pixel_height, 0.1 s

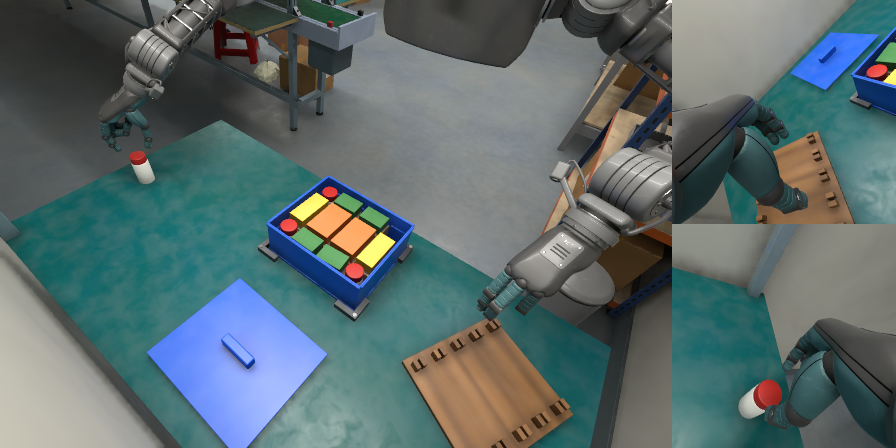R -440 522 683, 1 100 0, -96 1 -29, 31, tips 15 15 124, 15 79 126, 6 43 74, -10 40 66. L 301 452 275, 0 100 -1, 82 0 57, 70, tips 15 -4 124, 24 -89 126, 7 -89 126, -10 -40 66. Base. Camera 630, 6 74 67, 100 -8 0

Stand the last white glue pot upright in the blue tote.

R134150090500500500493t500505500i500495500m500500499r500500500 L505295178t500500500i500500500m500500500r500500500
